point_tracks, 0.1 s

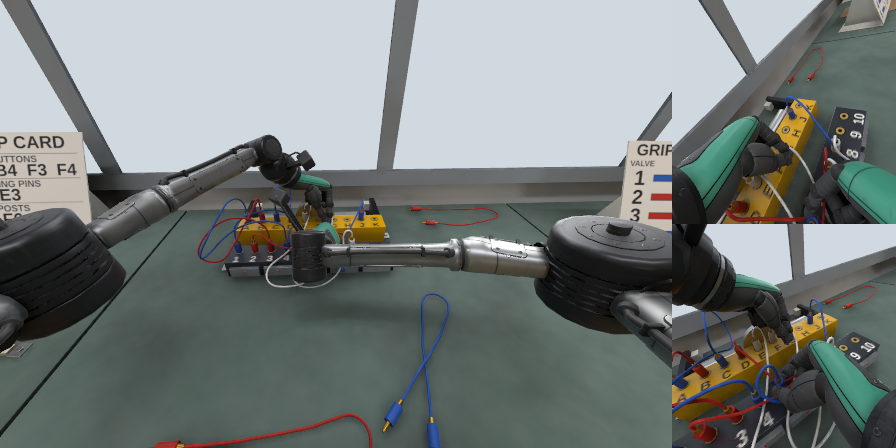R -73 47 565, -51 29 81, 70 -41 59, 2, tips 17 34 124, 17 56 126, 7 45 63, -10 43 56, -21 42 51. L -27 -12 603, 20 89 42, -64 44 -63, 0, tips 15 -46 125, 20 -54 127, 7 -45 63, -10 -43 56, -22 -42 51. Base. Camera 429, 1 -82 -58
0: (329.2, 229.0, 0.468)
1: (300.5, 244.9, 0.559)
2: (307.7, 240.7, 0.571)
3: (0.017, 0.034, 0.124)
4: (0.017, 0.056, 0.126)
5: (0.007, 0.045, 0.063)
6: (-0.010, 0.043, 0.056)
7: (-0.021, 0.042, 0.051)
10: (312.5, 171.7, 0.553)
11: (321.4, 220.1, 0.596)
12: (326.7, 216.6, 0.609)
13: (0.015, -0.046, 0.125)
14: (0.020, -0.054, 0.127)
15: (0.007, -0.045, 0.063)
16: (-0.010, -0.043, 0.056)
17: (-0.022, -0.042, 0.051)
base: (0.000, 0.000, 0.000)

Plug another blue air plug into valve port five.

0: (328.9, 232.3, 0.474)
1: (301.0, 248.2, 0.565)
2: (307.6, 244.3, 0.577)
3: (0.019, 0.070, 0.106)
4: (0.023, 0.021, 0.105)
7: (-0.021, 0.042, 0.052)
10: (312.7, 171.7, 0.554)
11: (321.5, 220.0, 0.597)
12: (326.8, 216.6, 0.610)
13: (0.017, -0.062, 0.119)
14: (0.019, -0.037, 0.120)
16: (-0.010, -0.043, 0.055)
